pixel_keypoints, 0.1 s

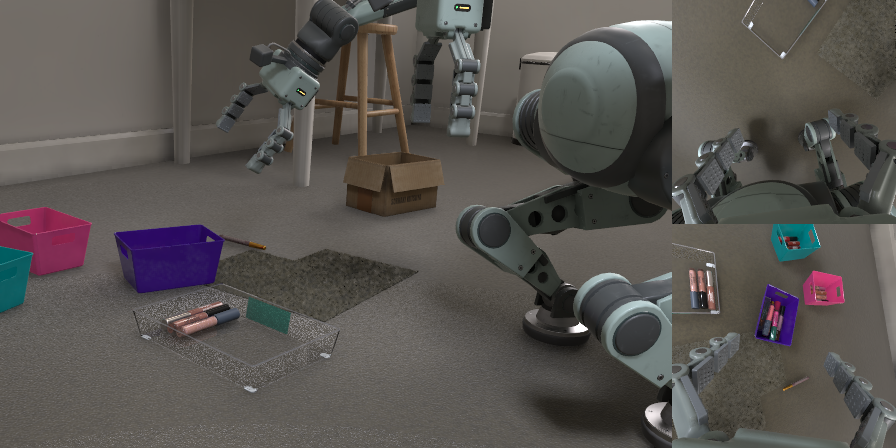R -156 -117 1097, -63 75 21, -47 -58 67, 116. L 120 -112 828, -5 97 25, -21 -26 94, 116. Camera 391, 5 -97 -25

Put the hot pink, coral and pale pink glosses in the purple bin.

done
